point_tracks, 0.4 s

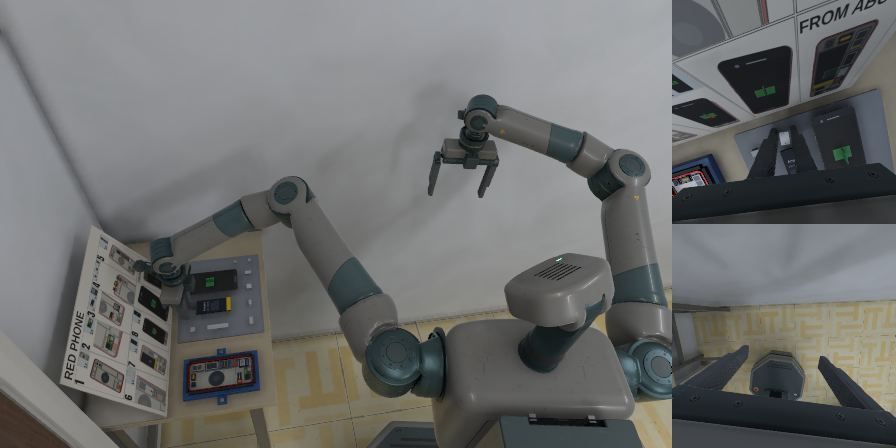R 331 -91 1329, -4 65 76, 100 4 2, 128. L -422 244 1359, -4 65 76, 1 -76 65, 23. Base. Camera 1225, 4 -65 -76
0: (465.6, 157.2, 1.238)
1: (428.2, 188.9, 1.328)
2: (481.5, 191.1, 1.331)
10: (176.6, 286.2, 1.268)
11: (187.0, 303.0, 1.373)
12: (183.8, 316.3, 1.345)
base: (0.000, 0.000, 0.000)

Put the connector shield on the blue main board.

0: (465.6, 157.2, 1.238)
1: (428.2, 188.9, 1.328)
2: (481.5, 191.2, 1.331)
10: (180.1, 286.5, 1.268)
11: (190.2, 303.3, 1.373)
12: (187.2, 316.7, 1.345)
